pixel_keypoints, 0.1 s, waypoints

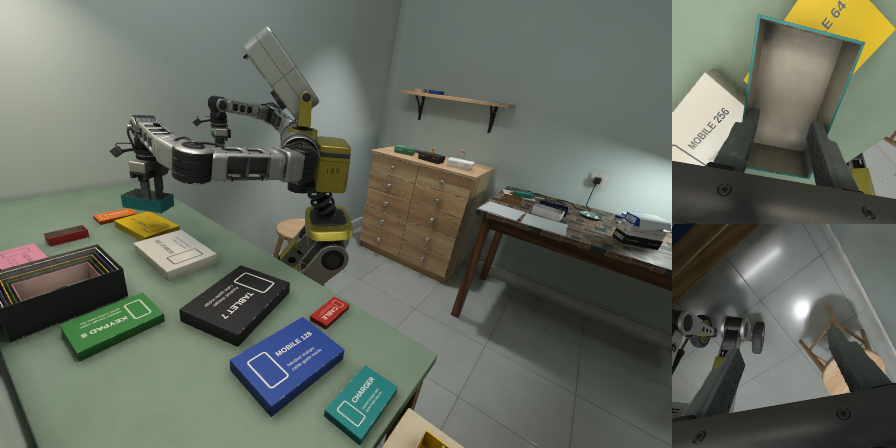R -501 -296 1388, -11 91 41, -47 -41 78, 78. L -553 -81 976, -12 90 41, 11 -40 91, 45. Base. Camera 526, 11 -90 -41

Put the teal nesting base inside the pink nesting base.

R383354500386401500382392500 L307404472320457478305470468 B499500500
